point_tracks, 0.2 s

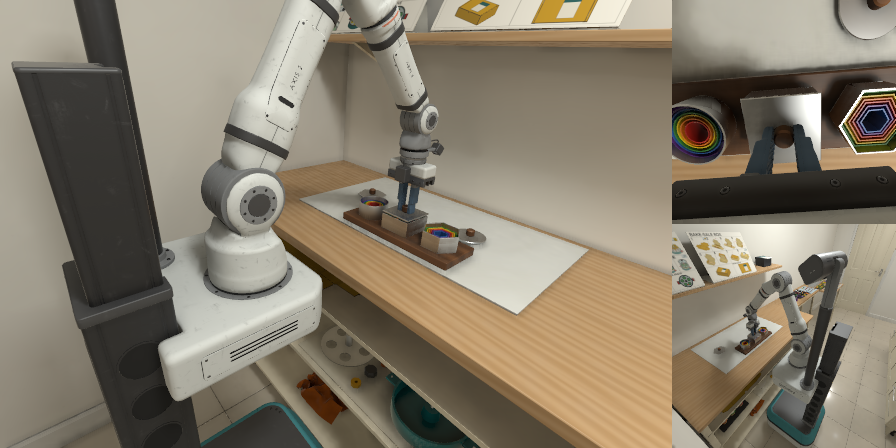R 183 -44 911, -5 90 43, 66 35 -67, 20. Base. Camera 433, 4 -90 -43
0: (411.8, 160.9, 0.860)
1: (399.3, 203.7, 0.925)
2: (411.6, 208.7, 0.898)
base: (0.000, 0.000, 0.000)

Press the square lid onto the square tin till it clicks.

0: (411.6, 162.6, 0.861)
1: (402.1, 206.5, 0.919)
2: (408.2, 208.9, 0.906)
